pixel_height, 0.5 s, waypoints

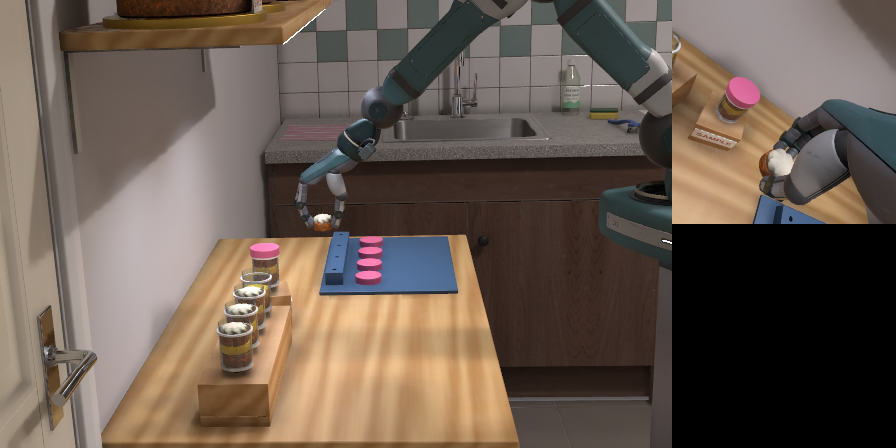R -41 471 1760, 0 100 0, -97 0 25, 30, tips 16 23 124, 21 68 125, 4 68 126. Base. Camera 643, -1 26 96, 100 3 0

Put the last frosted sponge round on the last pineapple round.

R286233181500479501486t500504499i500497499m500497499 B501500500
